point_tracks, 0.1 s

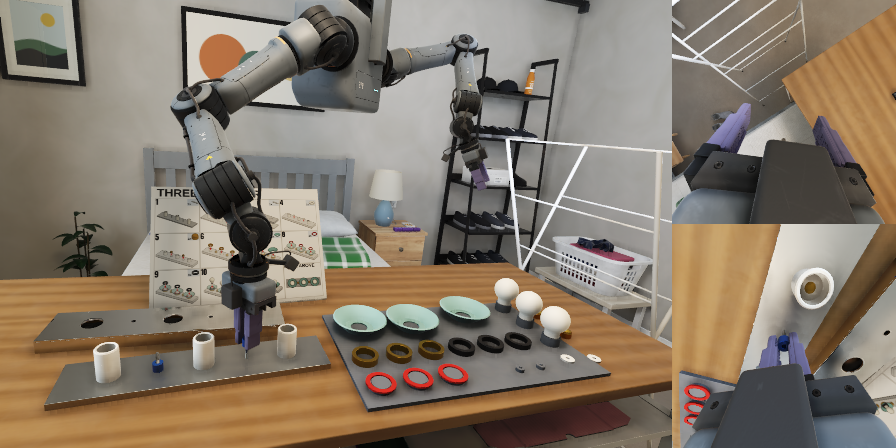R -162 209 697, -7 96 26, -77 -22 60, 16. L 517 -146 1333, 42 89 16, -44 35 -82, 91. Base. Camera 446, 8 -96 -26
0: (247.6, 276.4, 0.666)
1: (253.0, 340.9, 0.686)
2: (240.5, 333.0, 0.708)
10: (469.8, 149.8, 1.314)
11: (480.2, 185.6, 1.287)
12: (484.1, 177.4, 1.379)
base: (0.000, 0.000, 0.000)

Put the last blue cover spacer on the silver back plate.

0: (247.6, 279.0, 0.667)
1: (252.0, 342.7, 0.689)
2: (241.4, 336.0, 0.707)
base: (0.000, 0.000, -0.001)
